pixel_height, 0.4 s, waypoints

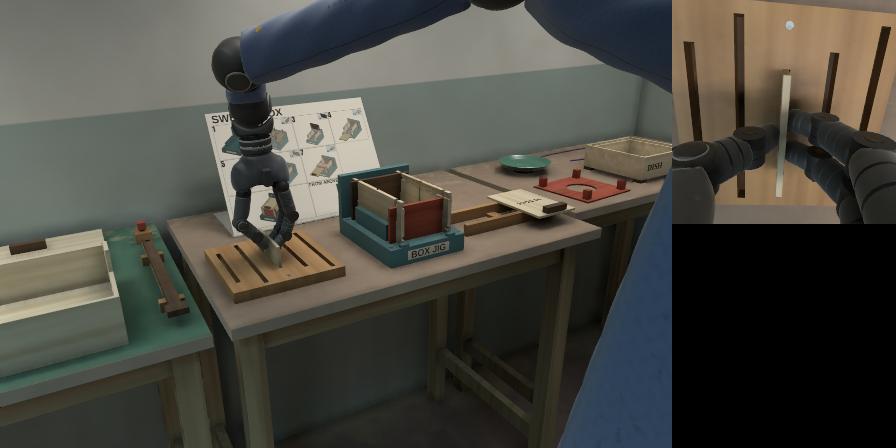R -148 405 999, 5 100 2, 89 -5 44, 0, tips 0 -13 176, 15 10 178, -15 9 178. Base. Camera 467, -1 35 94, 100 4 0

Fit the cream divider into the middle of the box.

R267228084500500500499t500525487i500481490m500479490 B500500500
